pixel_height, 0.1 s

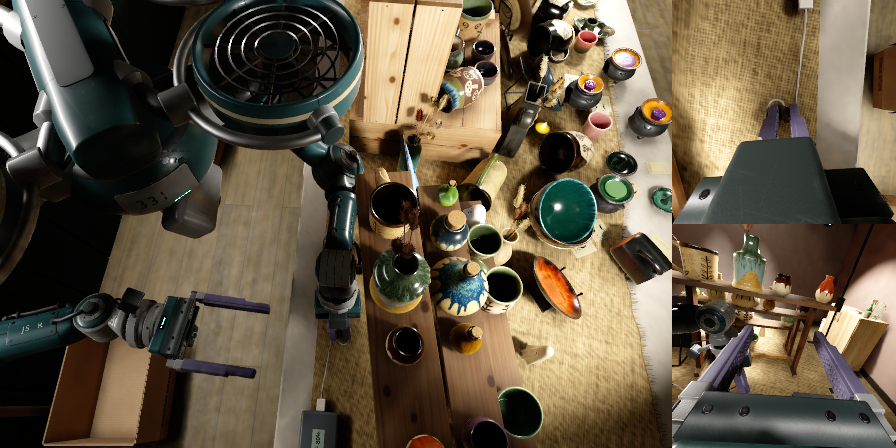R -133 596 87, 99 1 -14, -13 -12 -98, 80. L -18 846 133, 0 95 -31, -100 -1 -1, 14. Camera 863, -3 91 41, 100 3 0

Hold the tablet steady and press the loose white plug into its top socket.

R253338268 L339333015500500500499
